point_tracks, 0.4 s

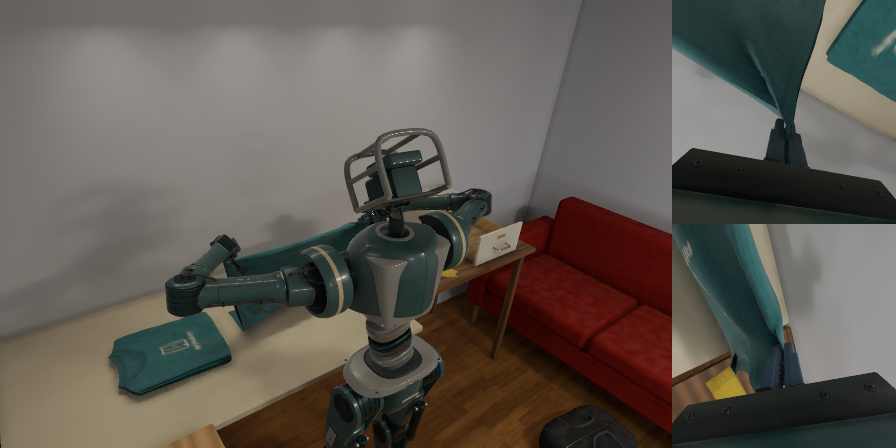R 105 -14 1875, -53 29 79, -33 -94 13, 4. L -391 113 1541, -31 22 93, -78 49 -38, 2. Base. Camera 1944, 5 -89 -46
0: (378.6, 210.3, 1.780)
1: (361.7, 222.3, 1.874)
2: (359.7, 216.8, 1.877)
10: (221.3, 251.1, 1.430)
11: (215.5, 258.5, 1.537)
12: (221.4, 255.0, 1.546)
base: (0.000, 0.000, 0.000)

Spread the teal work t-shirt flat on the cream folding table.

0: (386.7, 225.9, 1.760)
1: (371.0, 241.0, 1.849)
2: (368.9, 236.5, 1.854)
10: (228.7, 271.7, 1.408)
11: (225.1, 283.0, 1.512)
12: (230.3, 279.7, 1.520)
